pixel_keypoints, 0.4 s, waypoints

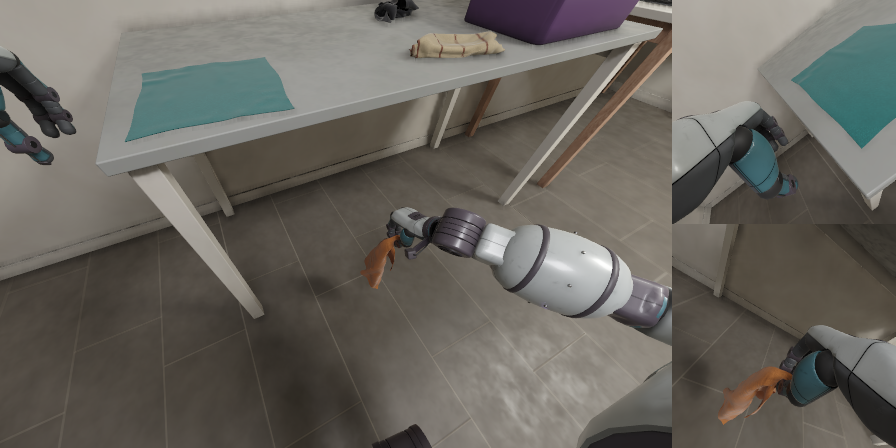R 185 51 737, -3 54 84, -33 -80 50, 0, tips 23 52 151, 30 71 154, 6 68 152. L -446 -134 375, -1 61 79, 32 75 -58, 56, tips 21 -20 153, 30 -96 155, 5 -96 155. Base. Head -22 52. Camera 1017, 0 -62 -79

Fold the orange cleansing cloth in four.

R573482469t502519492i498483494m500497499 L112189423187367443207329442t500500500i500500500m500500500 B500500500
